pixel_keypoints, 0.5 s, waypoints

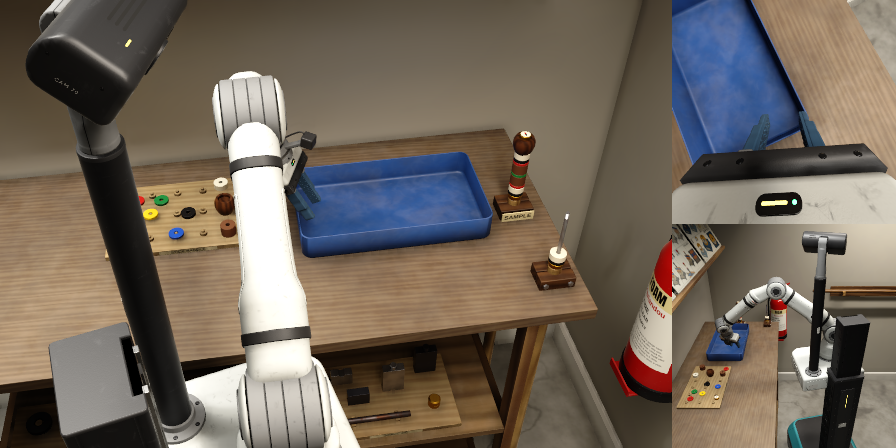R -50 -37 1564, 49 71 51, -22 67 -71, 42. Base. Camera 1138, -2 -74 -68

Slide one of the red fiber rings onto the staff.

R389406521426457520417486521 B500500500
